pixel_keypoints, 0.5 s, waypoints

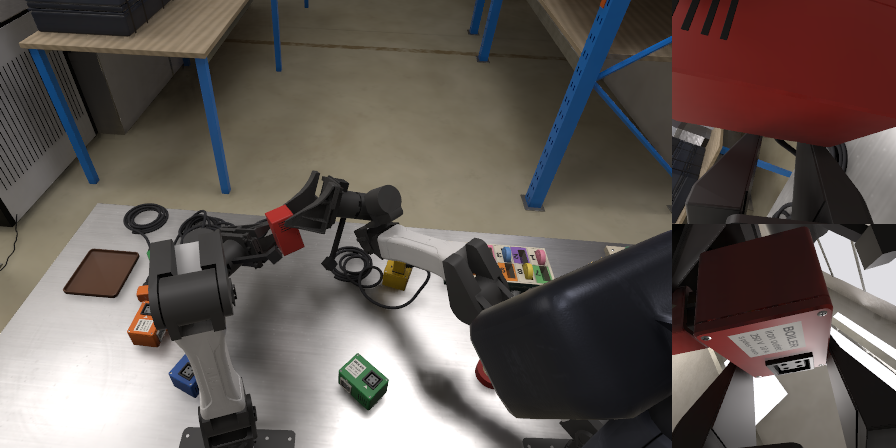R -100 -11 887, -88 -9 -47, 41 37 -83, 55. L -124 8 952, 48 -54 70, 28 84 46, 26. Camera 817, 2 -73 -68

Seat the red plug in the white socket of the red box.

R502499503444481500454499509 L406556500444516498439495502
